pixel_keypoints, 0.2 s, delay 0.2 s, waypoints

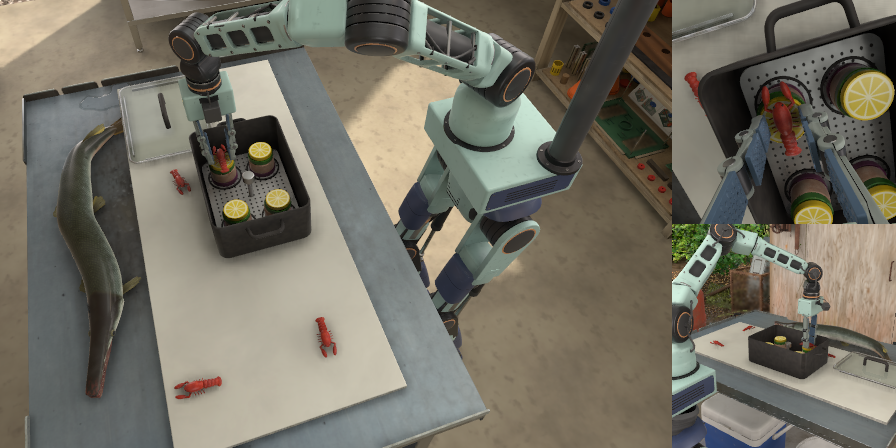R -250 -156 1165, -1 60 80, 95 -25 20, 34. Base. Camera 957, 1 -59 -81

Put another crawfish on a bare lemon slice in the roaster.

R371315470367387472395377474 B500500500
